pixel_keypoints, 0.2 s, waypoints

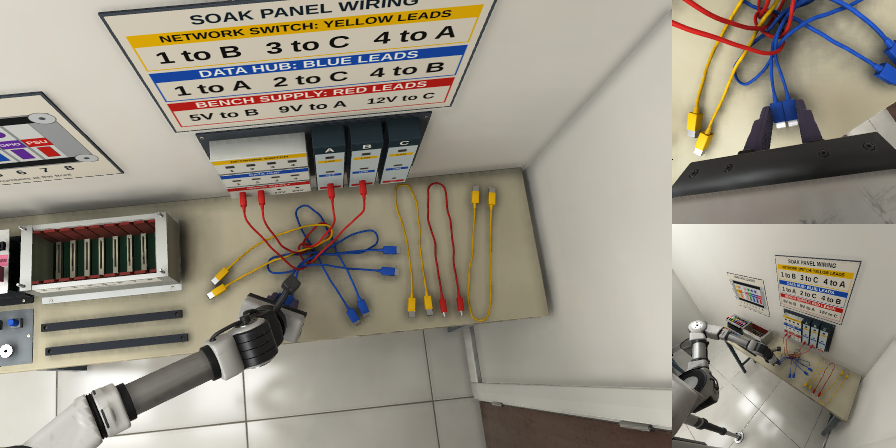R -101 152 1160, 13 -16 98, 95 32 -8, 31. Base. Camera 1189, 0 -25 -97

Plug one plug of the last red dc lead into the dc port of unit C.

R443657500441627500465634502 B500500500
